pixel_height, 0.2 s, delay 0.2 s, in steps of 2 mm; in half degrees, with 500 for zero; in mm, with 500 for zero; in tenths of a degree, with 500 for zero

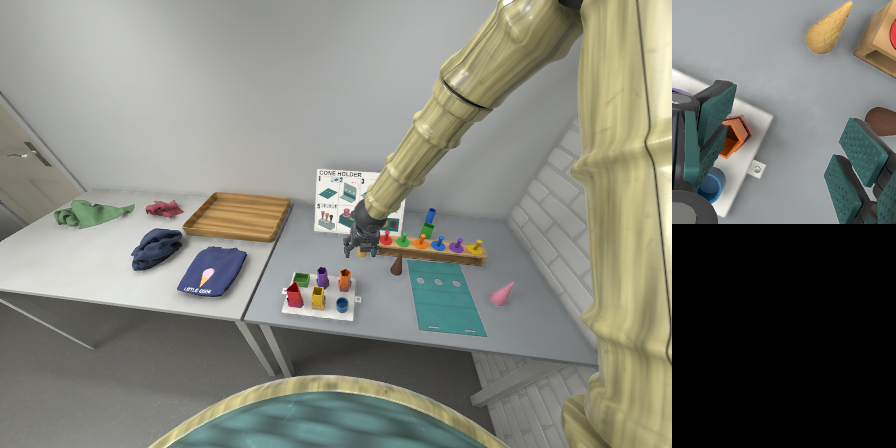R 84 577 521, -2 94 33, 100 0 4, 77. Base. Camera 1569, 0 66 75, 100 0 0

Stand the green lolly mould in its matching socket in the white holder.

R381236499501520499500 B500500500
